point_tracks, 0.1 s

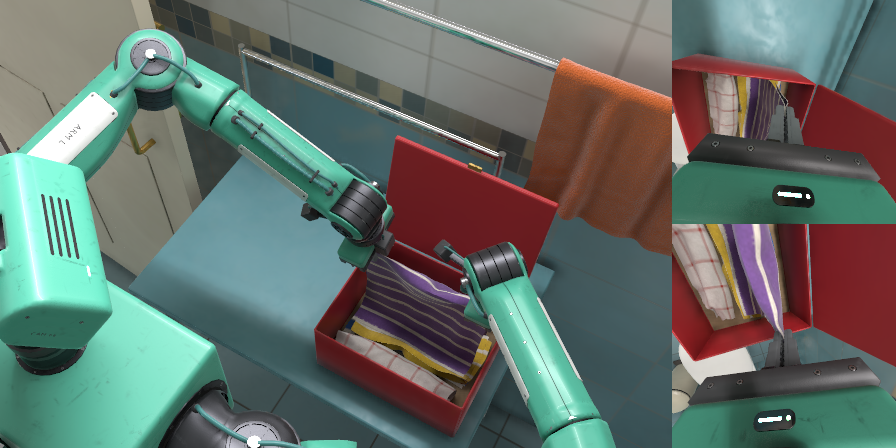R 260 140 1264, 16 35 92, 48 -85 23, 3. L 66 50 1331, 16 35 92, 47 -85 24, 3. Base. Camera 1328, -1 -57 -82
0: (491.8, 287.1, 1.153)
1: (486.5, 312.1, 1.261)
2: (492.3, 300.2, 1.266)
10: (363.5, 228.3, 1.221)
11: (375.1, 245.9, 1.334)
12: (369.2, 256.8, 1.329)
base: (0.000, 0.000, 0.000)

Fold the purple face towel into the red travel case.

0: (493.3, 286.4, 1.173)
1: (489.2, 309.4, 1.282)
2: (495.4, 296.6, 1.287)
10: (367.7, 228.4, 1.241)
11: (379.3, 244.6, 1.355)
12: (374.2, 254.2, 1.351)
